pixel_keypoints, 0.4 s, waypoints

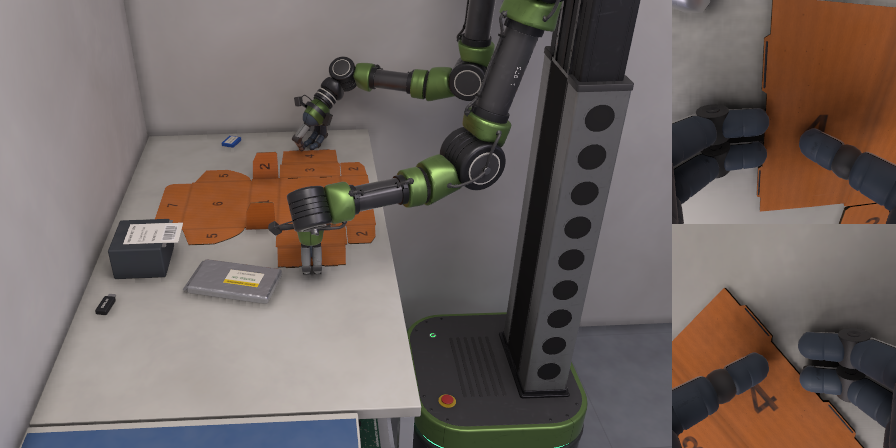R -88 -209 1972, -31 80 51, 56 -28 78, 18, tips 0 -18 129, 12 17 131, -12 16 130. L -52 83 1522, 1 72 70, -5 -70 72, 18, tips 0 18 130, 12 -17 130, -12 -17 130. Base. Camera 892, -2 -84 -54

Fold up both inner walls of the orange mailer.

R480322488463382487472377491t500500500i500499500m500501501 L473478498475531496475546499t500500500i500500501m500501500 B500500500
